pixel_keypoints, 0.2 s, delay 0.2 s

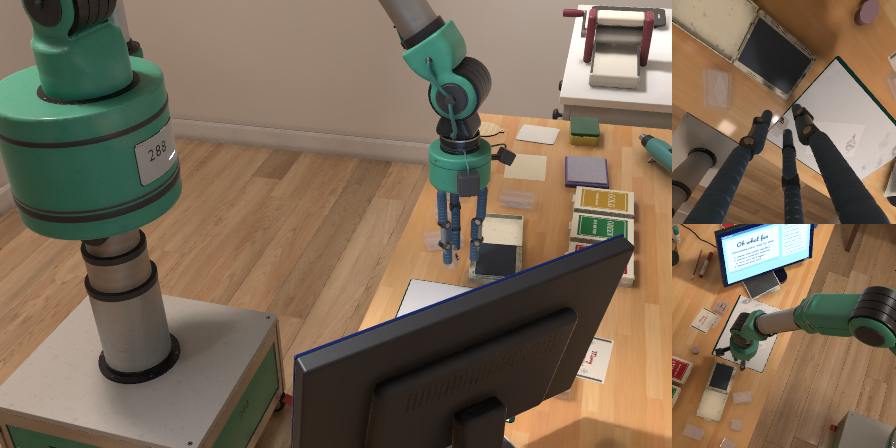R 214 46 1342, 8 86 51, 90 16 -40, 37. Camera 826, -4 -85 -53

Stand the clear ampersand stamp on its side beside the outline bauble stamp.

R624456520592528522618545531
